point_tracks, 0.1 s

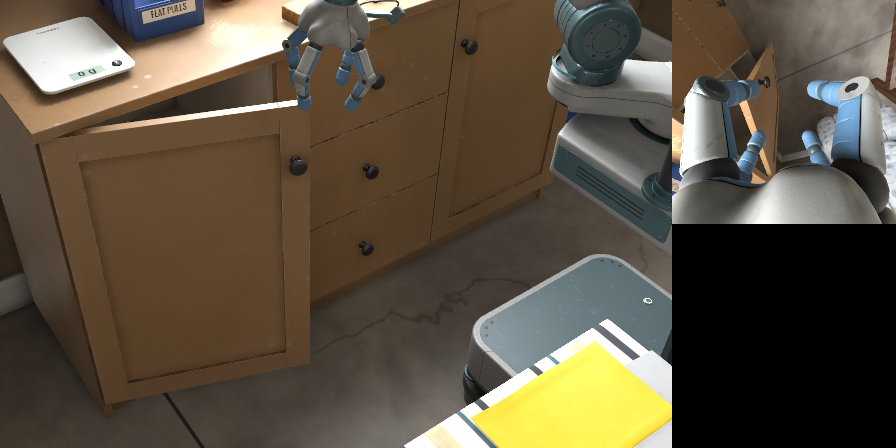R -19 -221 1403, -15 76 63, -55 47 -69, 88, tips 0 -54 157, 53 0 158, 0 53 158, -53 0 158. Camera 1615, 2 -75 -66
0: (334.2, 19.7, 1.328)
1: (341.1, 75.4, 1.441)
2: (304.1, 99.2, 1.366)
3: (0.000, -0.054, 0.157)
4: (0.053, 0.000, 0.158)
5: (0.000, 0.053, 0.158)
6: (-0.053, 0.000, 0.158)

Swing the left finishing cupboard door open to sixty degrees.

0: (314.4, 14.5, 1.367)
1: (320.2, 69.1, 1.481)
2: (284.9, 91.9, 1.403)
4: (0.054, 0.000, 0.158)
5: (0.000, 0.054, 0.158)
6: (-0.054, 0.000, 0.158)
